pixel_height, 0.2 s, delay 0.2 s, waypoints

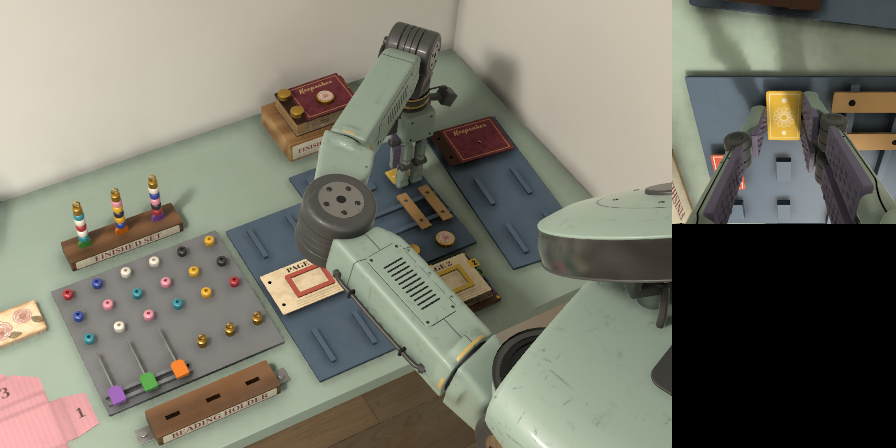R 133 1298 1304, 0 100 0, 47 0 -88, 30. Base. Camera 1328, 1 74 67, 100 -2 0

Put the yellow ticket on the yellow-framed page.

R402162038500501500496 B500500500
